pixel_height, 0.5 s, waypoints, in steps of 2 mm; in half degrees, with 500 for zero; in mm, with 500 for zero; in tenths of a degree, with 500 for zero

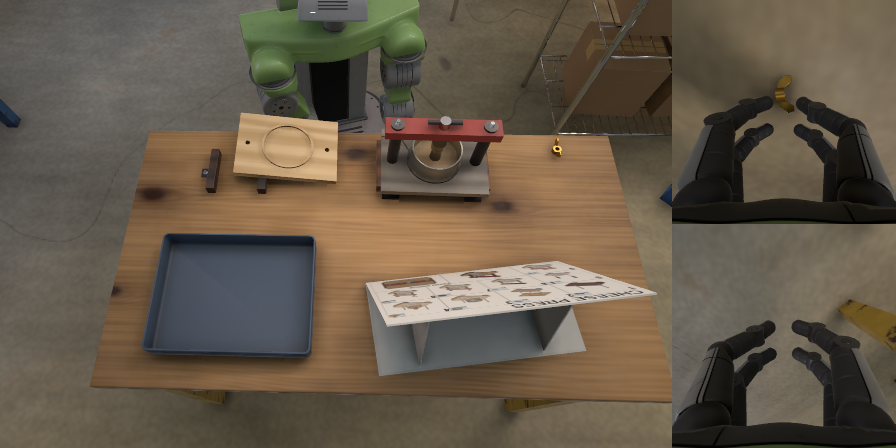R -572 1500 856, 1 100 0, 70 -1 -71, 17, tips 18 -17 147, 18 17 147, -18 17 147, -18 -17 147. L 253 1743 646, -1 100 -1, 69 2 73, 25, tips 18 21 146, 18 -20 147, -18 -20 147, -18 20 147. Base. Camera 1790, -2 91 42, 100 2 0

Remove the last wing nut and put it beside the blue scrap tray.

R187185145500500500499i500500500m500500500r500500500 L406261024502481498501t500500500i500500500m500500500r500500500 B500500500
